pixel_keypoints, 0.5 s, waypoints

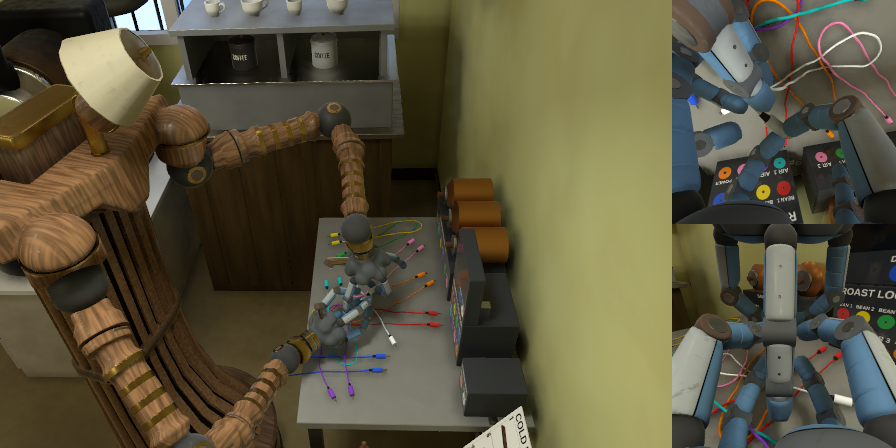R 76 228 1610, 76 -50 41, 53 84 5, 44, tips 0 -33 178, 33 0 179, 0 31 179, -31 0 180. L 117 194 1630, 23 64 73, -63 -48 61, 5, tips 0 12 162, 116 0 176, 0 -13 162, -115 0 177. Base. Camera 1328, -5 -77 -64

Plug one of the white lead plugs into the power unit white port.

R502639505528595505536615505t500508500i491500500m500491500r511500499 L531560500536593499540598502t500477478i500500500m500535463r499500499 B500500500
